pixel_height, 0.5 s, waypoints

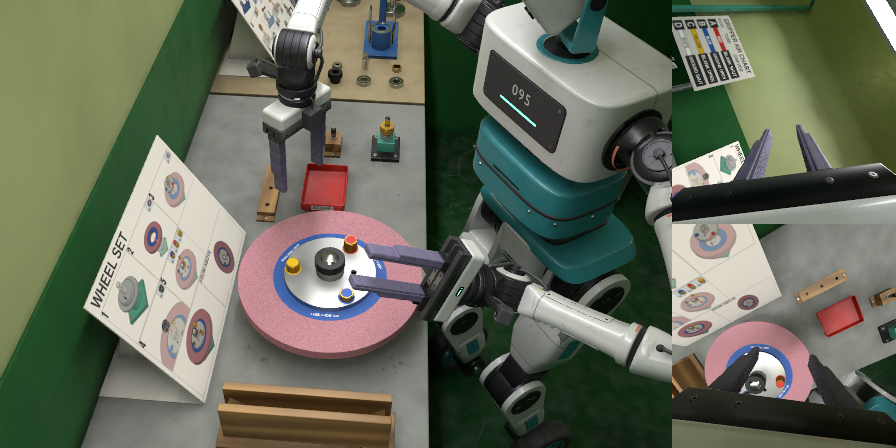R -65 860 980, -1 100 -1, 64 1 77, 90. L 47 740 638, -88 -43 -19, 38 -89 24, 45. Base. Camera 1102, 0 71 70, 100 -1 0

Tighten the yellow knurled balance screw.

R298169242501500500500 L366267362500500500500 B500500500
